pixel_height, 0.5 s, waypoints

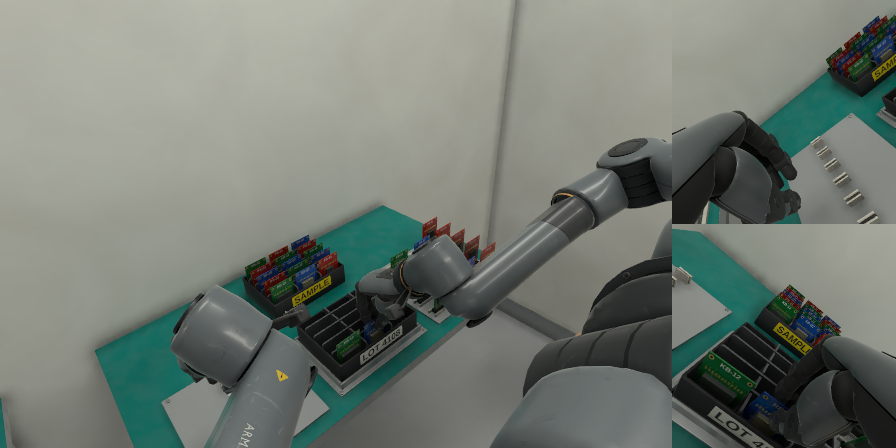R 24 562 575, -7 100 6, -65 -9 75, 1, tips 16 38 123, 24 55 125, 6 55 124, -14 42 56. L -197 466 387, -5 100 6, 63 8 -77, 10, tips 16 -34 123, 25 -60 124, 6 -60 124, -13 -40 67. Camera 643, -5 52 86, 100 9 0

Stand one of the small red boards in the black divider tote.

R376301112500500500505t501497500i500503500m500503500r500499504 L223376177500500500499t500500500i500500500m500500500r500500500
